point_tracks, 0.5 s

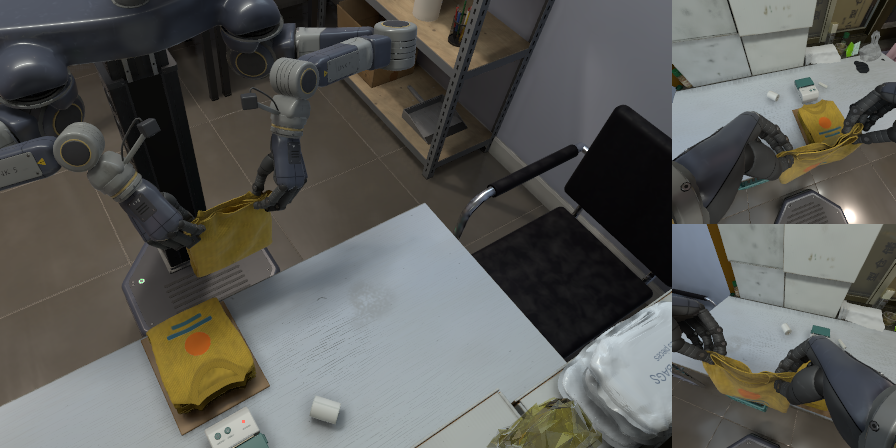R -259 4 968, 36 25 90, 52 74 -42, 3, tips 15 38 124, 22 55 125, 4 57 125, -12 51 122, -27 53 110. L -149 -48 1012, -60 57 56, -51 -81 29, 3, tips 15 -39 124, 22 -57 125, 4 -57 125, -12 -52 122, -28 -54 109. Base. Camera 1070, 7 -59 -80
0: (150.0, 207.4, 0.860)
1: (191.6, 220.7, 0.973)
2: (196.8, 230.0, 0.964)
3: (0.015, 0.038, 0.124)
4: (0.022, 0.055, 0.125)
5: (0.004, 0.057, 0.125)
6: (-0.012, 0.051, 0.122)
7: (-0.027, 0.053, 0.110)
10: (292.0, 157.9, 0.944)
11: (254.9, 193.4, 1.015)
12: (260.4, 202.8, 1.008)
13: (0.015, -0.039, 0.124)
14: (0.022, -0.057, 0.125)
15: (0.004, -0.057, 0.125)
16: (-0.012, -0.052, 0.122)
17: (-0.028, -0.054, 0.109)
base: (0.000, 0.000, 0.000)

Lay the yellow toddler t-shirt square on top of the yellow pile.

0: (149.8, 207.1, 0.860)
1: (191.7, 221.1, 0.972)
2: (196.1, 229.2, 0.964)
3: (0.017, 0.050, 0.119)
4: (0.020, 0.048, 0.122)
5: (0.005, 0.053, 0.124)
6: (-0.012, 0.051, 0.121)
10: (291.7, 157.7, 0.944)
11: (255.0, 193.7, 1.015)
12: (259.8, 202.0, 1.009)
13: (0.017, -0.051, 0.119)
14: (0.020, -0.050, 0.122)
15: (0.004, -0.053, 0.123)
base: (0.059, -0.105, 0.001)
